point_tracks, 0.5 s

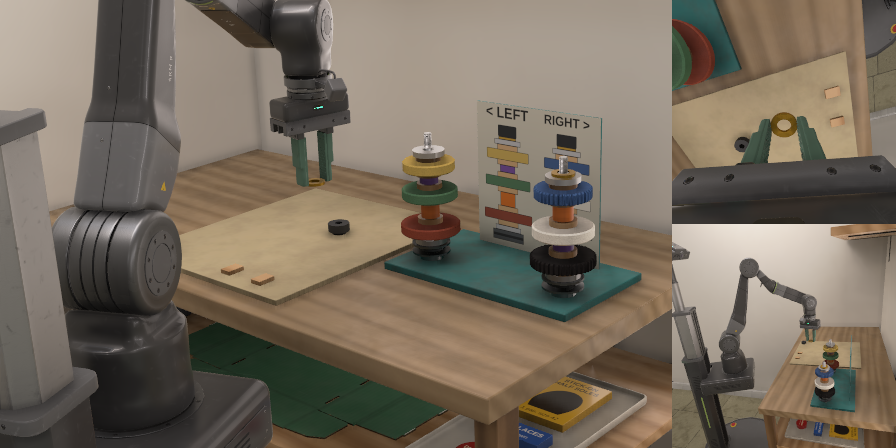R -33 -73 1669, 6 94 32, -83 22 -50, 30. Base. Camera 617, -6 -95 -32
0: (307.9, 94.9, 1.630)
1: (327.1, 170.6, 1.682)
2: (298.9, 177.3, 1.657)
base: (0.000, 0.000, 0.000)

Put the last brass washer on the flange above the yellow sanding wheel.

0: (380.0, 50.1, 1.611)
1: (395.5, 128.6, 1.660)
2: (372.4, 133.7, 1.639)
